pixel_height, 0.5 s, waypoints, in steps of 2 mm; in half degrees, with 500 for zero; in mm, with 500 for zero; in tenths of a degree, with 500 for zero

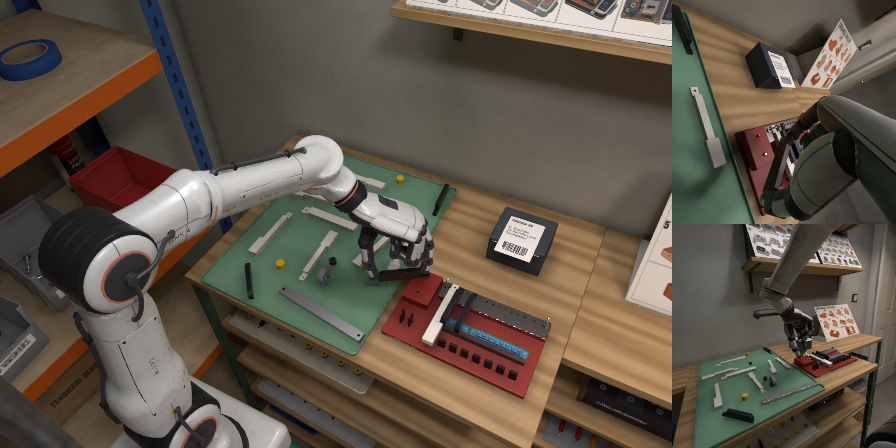R 60 810 653, 4 96 -26, 100 -2 6, 55, tips 21 14 176, 21 117 178, 9 64 89, -14 60 80, -31 60 72. Base. Camera 1801, -6 71 70, 100 9 0

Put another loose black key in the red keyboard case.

R448281495502429498485t500510499i500491499m500500500r500500500l501500500 B500500500
